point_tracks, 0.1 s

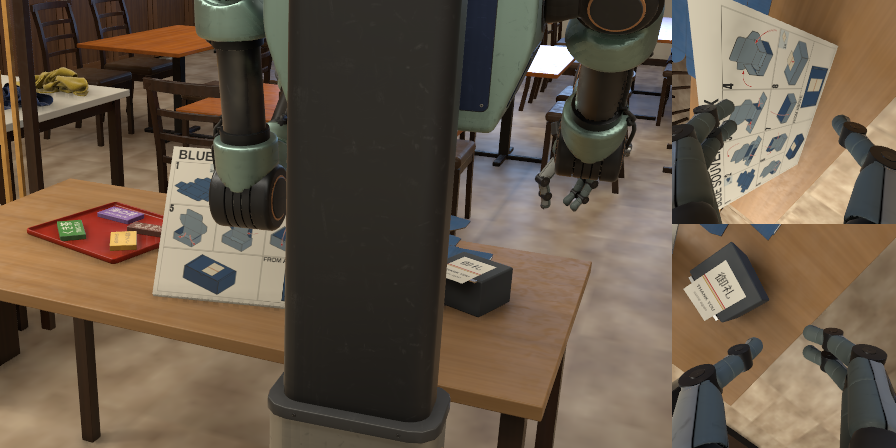R 421 -44 1650, -16 88 44, 92 -3 40, 41, tips 0 -31 145, 12 27 146, -12 27 146. L -36 -99 1602, 3 76 65, -2 65 -76, 99, tips 0 59 145, 12 -57 147, -12 -57 147. Base. Camera 715, 3 -94 -33
0: (577.2, 140.4, 1.597)
1: (545.7, 199.8, 1.638)
2: (572.1, 199.2, 1.662)
3: (0.000, -0.031, 0.145)
4: (0.012, 0.027, 0.146)
5: (-0.012, 0.027, 0.146)
10: (312.5, 113.1, 1.524)
11: (314.2, 188.8, 1.556)
12: (316.5, 149.6, 1.647)
13: (0.000, 0.059, 0.145)
14: (0.012, -0.057, 0.147)
15: (-0.012, -0.057, 0.147)
base: (0.000, 0.000, 0.000)

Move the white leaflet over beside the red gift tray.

0: (579.4, 140.4, 1.596)
1: (545.7, 196.6, 1.648)
2: (573.5, 200.9, 1.654)
3: (0.000, -0.029, 0.145)
4: (0.012, 0.028, 0.146)
5: (-0.012, 0.028, 0.146)
10: (309.0, 110.3, 1.525)
11: (308.1, 185.4, 1.563)
12: (321.1, 144.5, 1.648)
14: (0.012, -0.058, 0.146)
15: (-0.012, -0.058, 0.146)
